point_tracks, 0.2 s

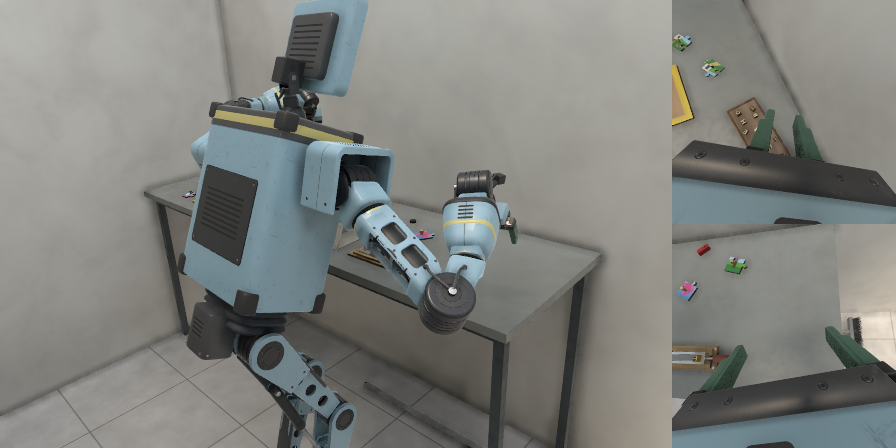R 393 26 1323, 39 54 75, 83 15 -54, 110. L -117 -385 2158, -4 45 89, 99 -13 11, 27. Base. Camera 701, -6 -93 -36
0: (480.9, 207.0, 1.233)
1: (464.8, 229.3, 1.358)
2: (515.2, 237.6, 1.288)
10: (306.7, 111.9, 2.051)
11: (312.5, 129.8, 2.161)
12: (301.3, 131.1, 2.155)
base: (0.000, 0.000, 0.000)

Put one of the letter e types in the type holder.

0: (481.0, 207.1, 1.232)
1: (464.8, 229.4, 1.357)
2: (515.3, 237.8, 1.287)
10: (306.7, 111.8, 2.050)
11: (312.5, 129.7, 2.160)
12: (301.3, 131.0, 2.154)
base: (0.011, 0.024, 0.018)
